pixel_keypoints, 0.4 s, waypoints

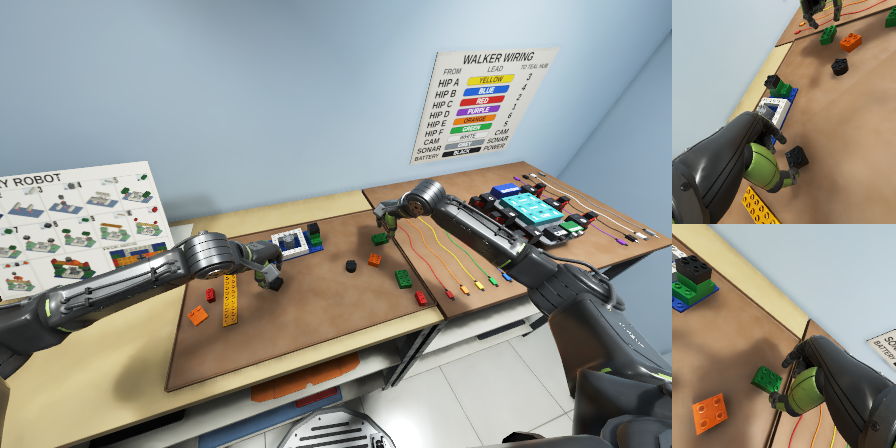R 150 19 701, 0 73 68, -33 -65 69, 26, tips 15 18 124, 15 76 125, 7 43 74, -10 40 66, -22 39 60. L -164 133 578, 0 73 68, -33 64 -69, 27, tips 15 -18 124, 15 -76 126, 7 -44 74, -10 -40 66, -21 -39 59. Base. Camera 546, 0 -73 -68

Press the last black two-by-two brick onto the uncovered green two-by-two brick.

R552466513550520507542502516t500500500i500500500m500500499r500500500l500501500 L427533516433587519441570509t500500500i500500500m500501499r500500500l500500500 B500500500
